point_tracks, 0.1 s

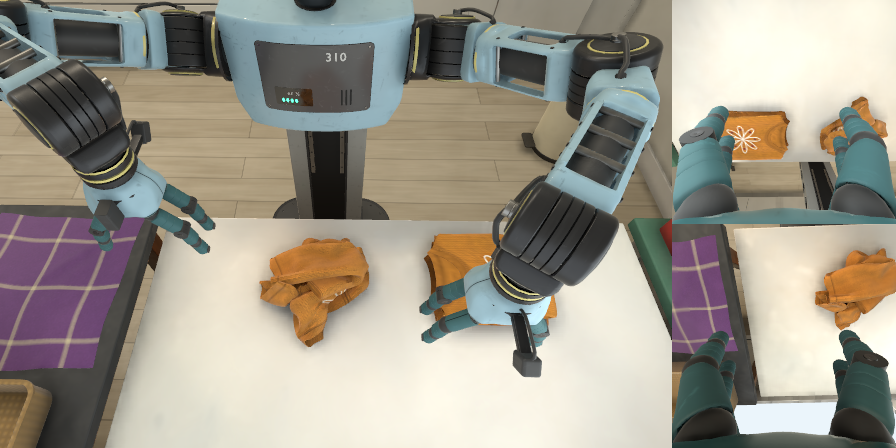R -244 12 570, 1 54 84, 100 3 -3, 112, tips 19 -66 131, 19 66 131, -19 66 131, -19 -66 131. L 184 126 532, 1 54 84, -100 -3 3, 112, tips 19 66 131, 19 -66 131, -19 -66 131, -19 66 131. Base. Camera 749, -1 -54 -84
0: (116.1, 176.4, 0.469)
1: (108.3, 230.6, 0.572)
2: (203.6, 233.5, 0.568)
3: (0.019, -0.066, 0.131)
4: (0.019, 0.066, 0.131)
5: (-0.019, 0.066, 0.131)
6: (-0.019, -0.066, 0.131)
10: (512.5, 282.8, 0.431)
11: (427.6, 320.4, 0.534)
12: (532.1, 324.0, 0.530)
13: (0.019, 0.066, 0.131)
14: (0.019, -0.066, 0.131)
15: (-0.019, -0.066, 0.131)
16: (-0.019, 0.066, 0.131)
base: (0.000, 0.000, 0.000)

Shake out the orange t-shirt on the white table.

0: (116.5, 175.1, 0.469)
1: (108.5, 229.6, 0.572)
2: (203.8, 232.4, 0.569)
10: (512.8, 281.5, 0.431)
11: (427.7, 319.3, 0.534)
12: (532.1, 323.0, 0.531)
base: (0.018, -0.009, 0.017)
